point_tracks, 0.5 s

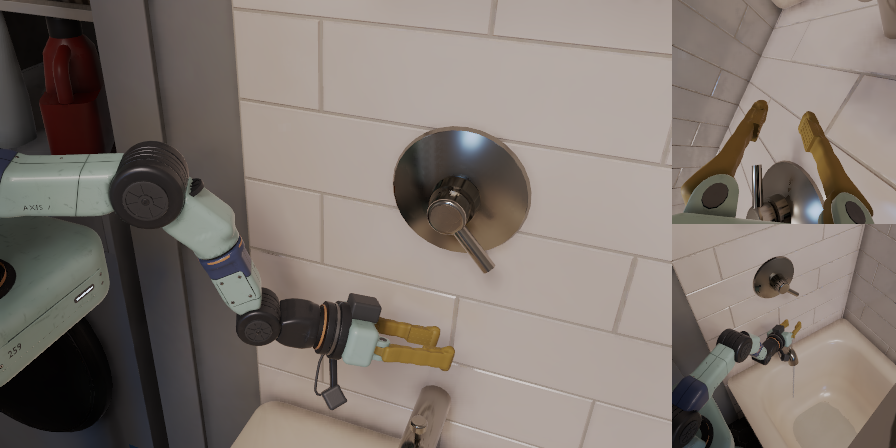R 122 154 831, 95 20 24, -17 -29 94, 40. Camera 1366, 1 -86 -51
0: (341.5, 329.9, 0.803)
1: (440.1, 357.4, 0.803)
2: (425.2, 335.0, 0.859)

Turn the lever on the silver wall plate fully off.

0: (355.9, 300.9, 0.785)
1: (462.3, 302.3, 0.769)
2: (447.5, 293.6, 0.828)
